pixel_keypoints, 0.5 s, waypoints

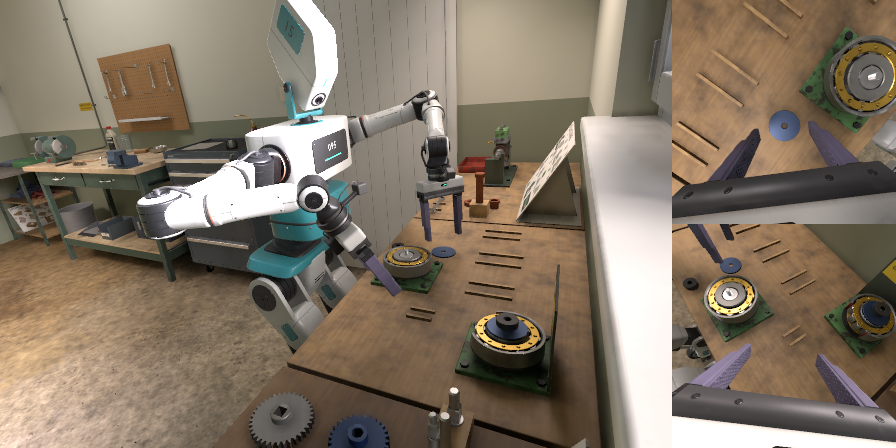R 102 117 894, 57 69 45, 33 32 -89, 119. L 322 28 1187, 14 95 27, -95 20 -22, 89. Base. Camera 1363, -12 -92 -36

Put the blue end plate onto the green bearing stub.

R514523501531557500558597500 L603462506589525506621514506 B500500500
